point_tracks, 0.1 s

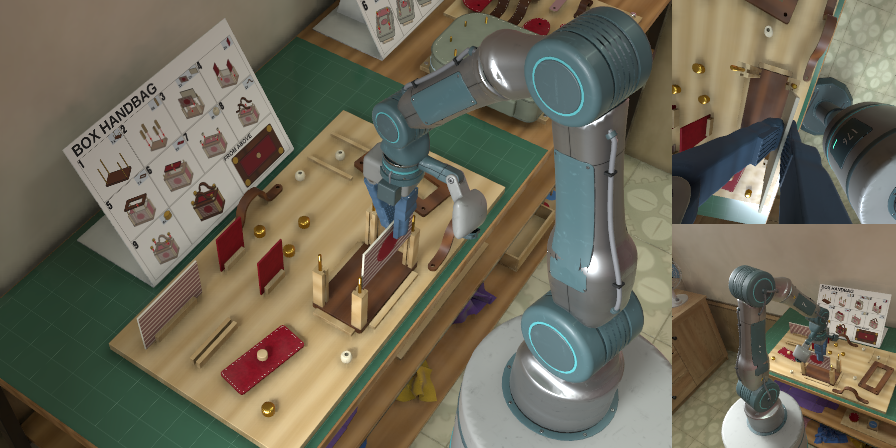R 101 4 1595, 0 65 76, 81 45 -37, 3. Camera 1404, 0 -65 -76
0: (400.8, 175.3, 1.503)
1: (391.1, 222.2, 1.599)
2: (402.8, 228.4, 1.590)

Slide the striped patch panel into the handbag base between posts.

0: (400.5, 176.2, 1.503)
1: (391.8, 223.1, 1.598)
2: (402.0, 228.6, 1.591)
